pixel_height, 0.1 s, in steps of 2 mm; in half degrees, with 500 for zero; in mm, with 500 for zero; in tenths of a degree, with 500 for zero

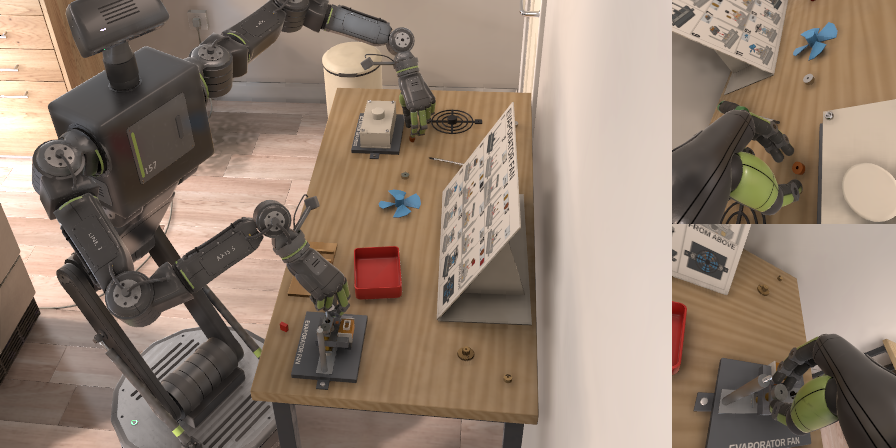R -97 1239 1186, 0 100 0, 83 0 -56, 16, tips 13 31 124, 23 62 125, 6 62 125, -10 41 56, -22 42 51. L 112 1293 1862, -1 100 0, -36 0 93, 28, tips 15 -25 124, 23 -68 125, 6 -68 125, -10 -40 66, -22 -39 60. Base. Camera 2193, -4 65 76, 100 7 0

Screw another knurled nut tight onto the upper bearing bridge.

R328306477500446500504t500498500i499502500m500502500r500500500l500500500 L411127450500500500499t500500500i500499500m500500500r500500500l500500500 B500500500
